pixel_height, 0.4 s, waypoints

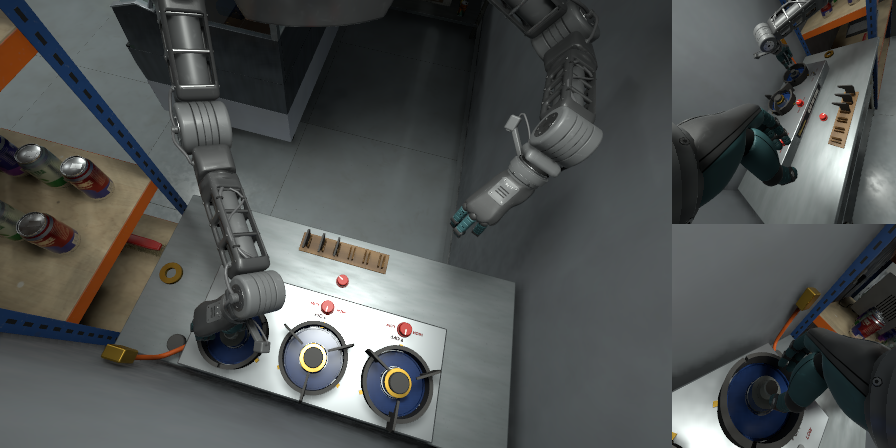R -206 750 84, 1 100 -3, -99 1 -15, 44, tips 15 17 124, 23 76 125, 6 76 125, -10 40 66. L 298 604 284, 8 100 -2, 81 -5 59, 36, tips 15 -22 124, 24 -72 126, 7 -72 126, -10 -40 66. Base. Camera 917, 4 91 41, 100 -4 0

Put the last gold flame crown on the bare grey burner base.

R220326178500501500530t500485500i500515500m500515500r500500500 L468220313500500500499t500501500i500500500m500500500r500500500 B500500500
